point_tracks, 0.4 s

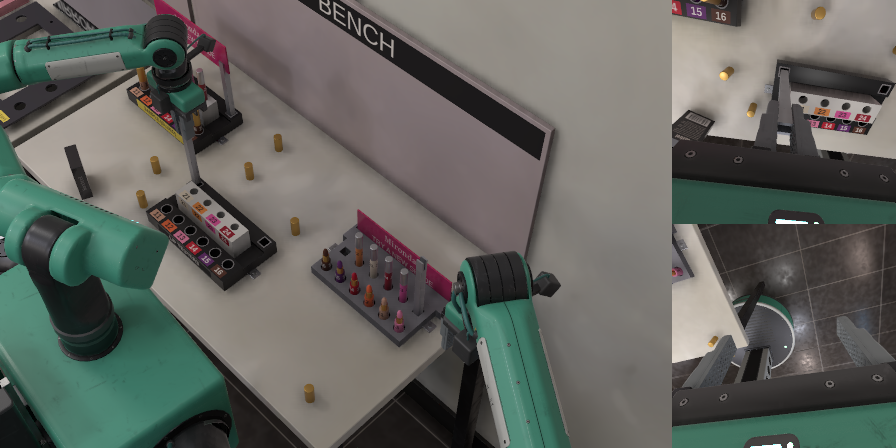R 198 201 1305, 3 62 78, 63 60 -50, 110. L -280 -175 1745, 3 63 78, 68 56 -47, 13. Camera 1434, -3 -62 -78
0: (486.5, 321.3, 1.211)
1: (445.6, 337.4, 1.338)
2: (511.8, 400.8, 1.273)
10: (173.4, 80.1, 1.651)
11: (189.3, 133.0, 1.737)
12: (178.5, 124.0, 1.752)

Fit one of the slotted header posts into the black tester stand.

0: (486.5, 321.4, 1.211)
1: (445.7, 337.4, 1.338)
2: (511.8, 400.8, 1.273)
10: (174.2, 81.0, 1.650)
11: (188.0, 132.1, 1.739)
12: (181.3, 126.5, 1.749)
